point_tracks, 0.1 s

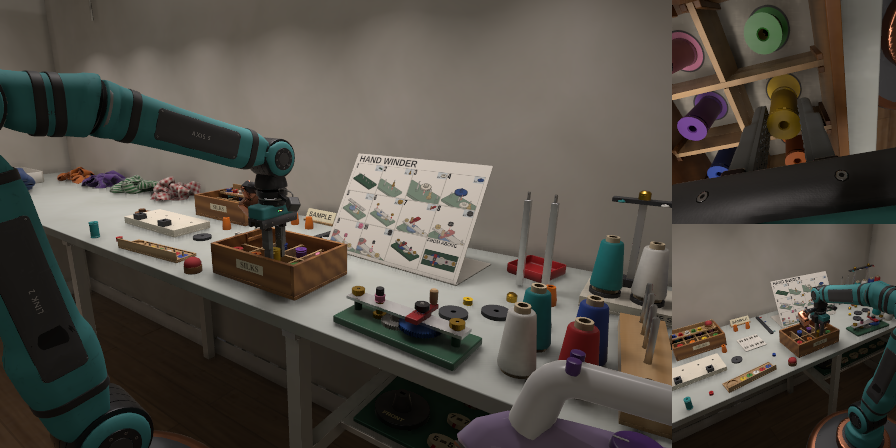R -143 68 1053, 0 96 27, -61 21 -76, 26. Base. Camera 1220, -1 -96 -26
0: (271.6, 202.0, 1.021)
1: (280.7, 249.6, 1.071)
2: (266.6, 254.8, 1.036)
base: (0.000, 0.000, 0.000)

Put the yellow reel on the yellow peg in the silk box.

0: (272.0, 209.8, 1.026)
1: (277.1, 258.3, 1.065)
2: (271.1, 260.7, 1.050)
